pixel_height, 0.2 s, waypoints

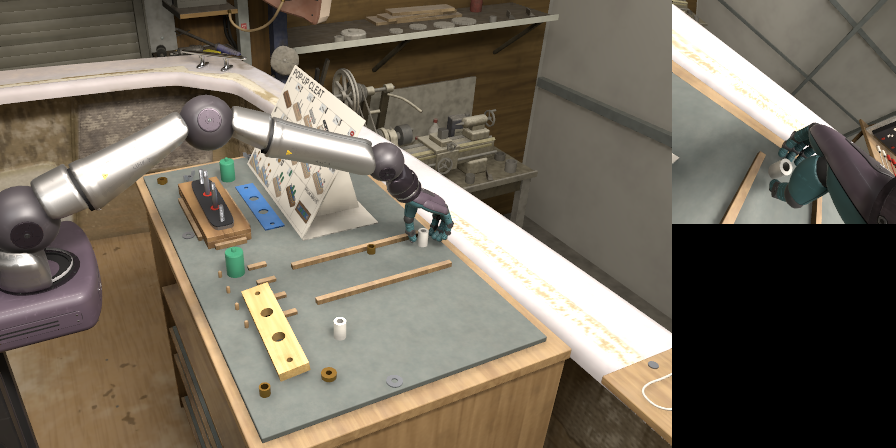R 194 753 1196, 0 100 0, 91 0 42, 34, tips 15 22 125, 21 71 125, 4 71 125, -12 72 122, -28 74 109. Base. Camera 792, 0 52 85, 100 0 0

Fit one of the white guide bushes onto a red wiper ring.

R422233039500500500493t500505500i500495500m500495500r500495500l500495500 B500500500
